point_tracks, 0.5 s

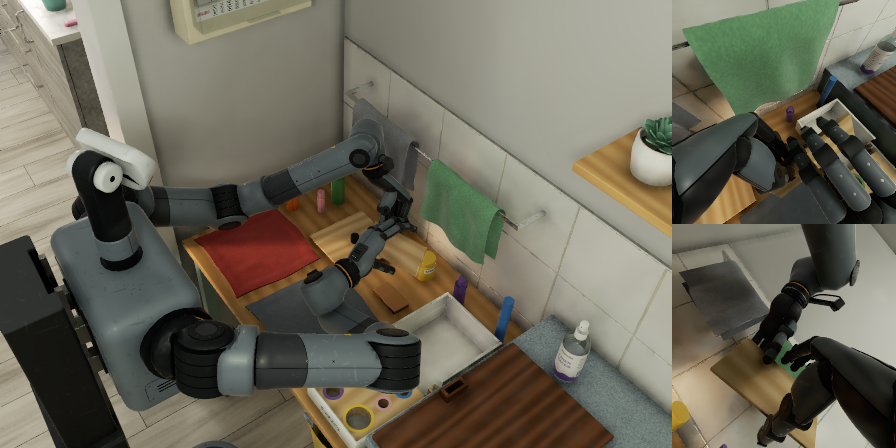R 134 51 1529, 78 8 62, 24 -95 -17, 90, tips 17 -8 123, 28 98 125, 6 99 125, -17 99 121. L 122 14 1561, -19 97 14, -81 -8 -58, 3, tips 17 -35 123, 24 -55 125, 6 -53 124, -13 -52 121. Base. Camera 1354, 0 -72 -70
0: (354.3, 242.4, 1.454)
1: (389.1, 269.2, 1.539)
2: (401.7, 222.3, 1.519)
3: (0.017, -0.008, 0.123)
4: (0.028, 0.098, 0.125)
5: (0.006, 0.099, 0.125)
6: (-0.017, 0.099, 0.121)
10: (399.3, 177.6, 1.544)
11: (384.7, 229.0, 1.554)
12: (392.4, 229.7, 1.568)
13: (0.017, -0.035, 0.123)
14: (0.024, -0.055, 0.125)
15: (0.006, -0.053, 0.124)
16: (-0.013, -0.052, 0.121)
base: (0.000, 0.000, 0.000)

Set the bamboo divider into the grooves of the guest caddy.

0: (348.1, 252.3, 1.419)
1: (383.3, 280.4, 1.503)
2: (397.6, 232.9, 1.483)
3: (0.016, -0.007, 0.124)
4: (0.029, 0.099, 0.125)
5: (0.006, 0.100, 0.125)
6: (-0.017, 0.100, 0.121)
10: (399.3, 177.5, 1.544)
11: (385.2, 228.9, 1.555)
12: (392.0, 229.5, 1.567)
13: (0.019, -0.051, 0.118)
14: (0.023, -0.045, 0.121)
15: (0.006, -0.050, 0.122)
16: (-0.013, -0.050, 0.120)
